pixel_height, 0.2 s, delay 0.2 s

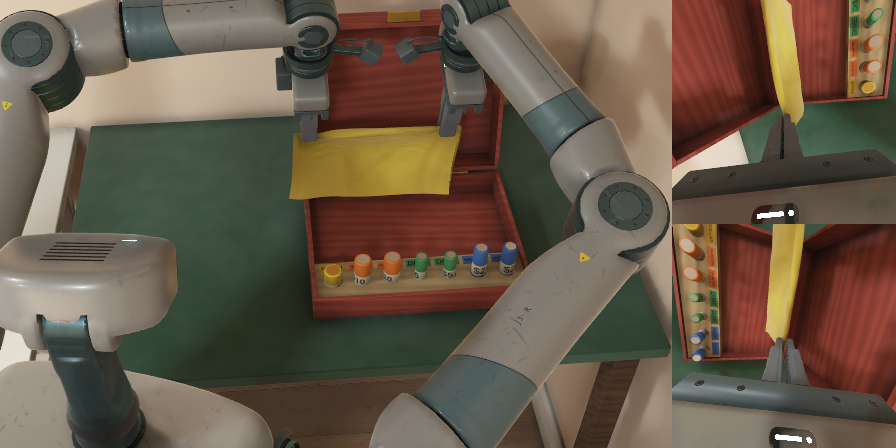R 168 856 1103, -3 95 30, -7 -30 95, 7. L -43 852 1084, -3 95 30, 7 30 -95, 2. Base. Camera 1044, 0 70 72, 100 0 0

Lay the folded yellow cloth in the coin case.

R477114189505500500499 L340120190505500500498
